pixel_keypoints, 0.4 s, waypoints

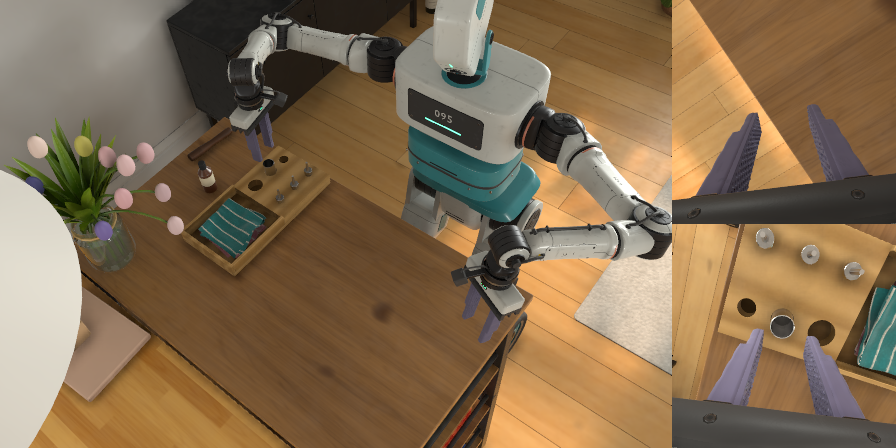R -189 -193 1773, 9 60 80, -47 73 -50, 44. L 292 209 1418, -7 65 75, -43 -70 57, 51. Base. Camera 2344, -9 -60 -80

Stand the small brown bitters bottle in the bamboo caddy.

R364341491378375494373406488 L652599500 B500500500
